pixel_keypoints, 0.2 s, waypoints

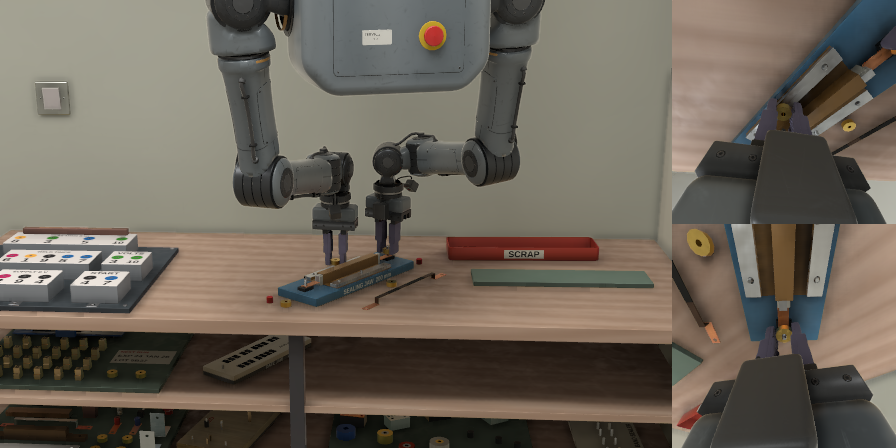R 120 54 2288, 0 96 27, -86 -14 50, 22. L 0 78 2212, 1 96 27, 98 4 -18, 22. Base. Camera 713, -1 -96 -27

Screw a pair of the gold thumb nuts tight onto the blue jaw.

R551459500552536501548532500 L498474500502553499496550502 B500500500
